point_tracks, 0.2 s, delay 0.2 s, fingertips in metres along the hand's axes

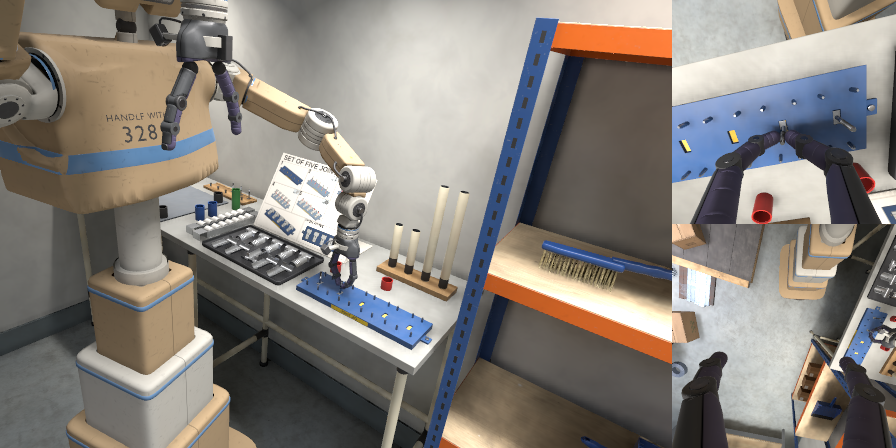R -190 -134 619, -11 91 39, 40 -32 86, 126, tips 0 -74 146, 0 74 147. L 15 166 1204, -11 91 39, -69 -35 64, 4, tips 0 9 146, 0 -12 146. Base. Camera 670, 10 -92 -39
0: (204.0, 42.3, 0.572)
1: (168.4, 138.5, 0.556)
2: (235.1, 125.1, 0.682)
3 thumb: (0.000, -0.074, 0.146)
4 index: (0.000, 0.074, 0.147)
10: (345.2, 243.6, 1.157)
11: (337.3, 279.6, 1.212)
12: (343.2, 283.3, 1.196)
13 thumb: (0.000, 0.009, 0.146)
14 index: (0.000, -0.012, 0.146)
base: (0.000, 0.000, 0.000)

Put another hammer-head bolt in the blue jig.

0: (204.0, 42.3, 0.572)
1: (168.4, 138.5, 0.556)
2: (235.0, 125.0, 0.682)
10: (345.2, 243.6, 1.157)
11: (335.7, 278.6, 1.216)
12: (344.8, 284.3, 1.192)
13 thumb: (0.000, 0.017, 0.146)
14 index: (0.000, -0.017, 0.146)
